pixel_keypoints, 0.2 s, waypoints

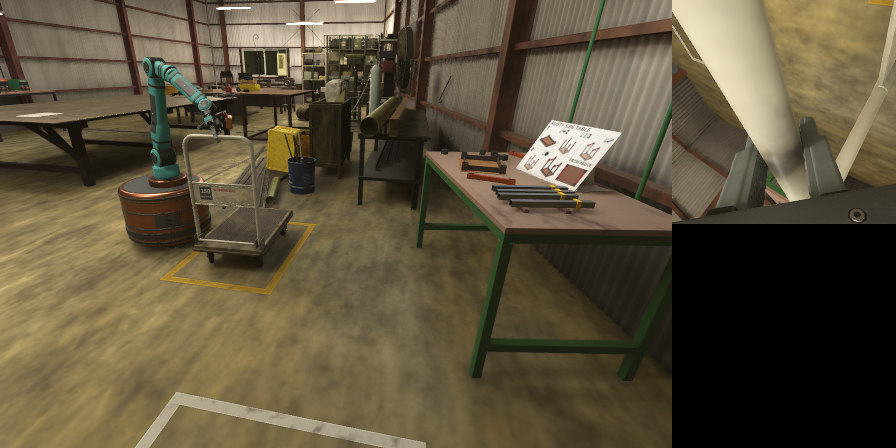R -667 -477 1942, 35 89 -31, 11 28 95, 25. Base. Camera 1214, 1 -91 -40

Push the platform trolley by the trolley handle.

R376347500380370506382373494 B513471523
